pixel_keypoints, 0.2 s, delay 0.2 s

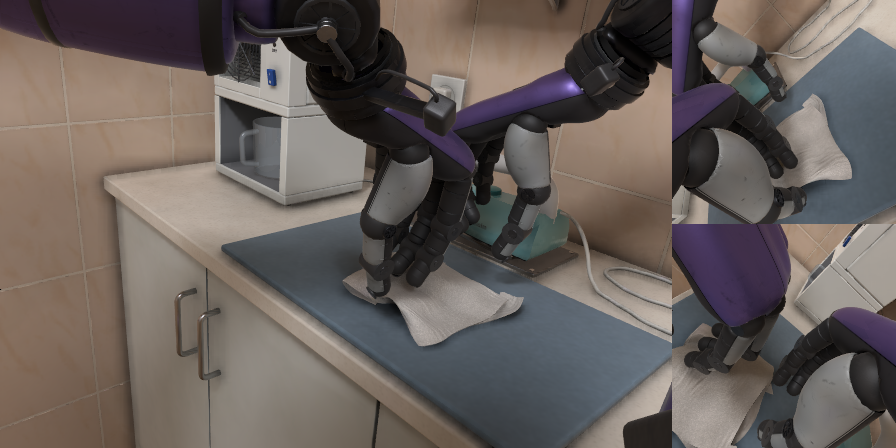R 194 10 765, -7 90 43, -67 -36 65, 56, tips 27 41 218, 37 123 220, 7 123 219, -21 124 213, -48 127 191. L 73 56 668, -16 87 46, -72 21 -66, 30, tips 26 -54 218, 37 -110 219, 7 -110 219, -22 -111 212, -49 -114 191. Camera 1204, 7 -93 -37

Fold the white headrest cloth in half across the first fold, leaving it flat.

R656385500661524502618496498t500501500i500501499m500501500l500500500 L576468514542610514571588517t500500500i500500500m500500500r500500500l500500500
